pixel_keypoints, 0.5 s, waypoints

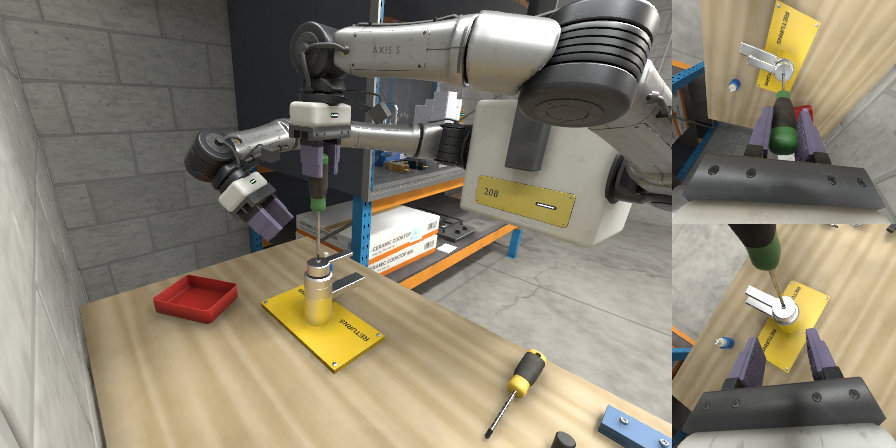R -111 1 599, 68 72 12, -20 35 -92, 52. L -27 -96 540, -4 93 37, -63 26 -73, 28. Base. Camera 426, 2 -93 -36

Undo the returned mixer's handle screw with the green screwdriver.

R395430500 L486303516487418528482414493 B500500500
